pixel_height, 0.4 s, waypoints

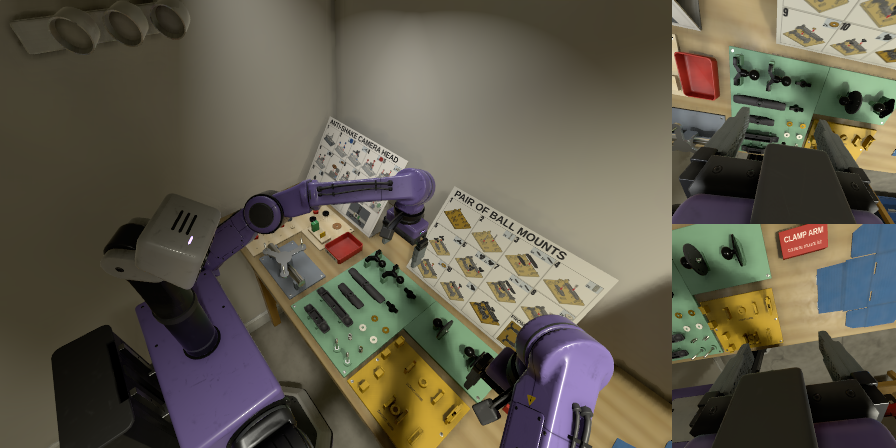R 261 582 152, 0 100 0, 61 0 -79, 94. L 160 621 531, 0 100 0, 61 0 -79, 94. Base. Camera 811, -1 70 71, 100 2 0

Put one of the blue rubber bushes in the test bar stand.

R498406228 L376230174
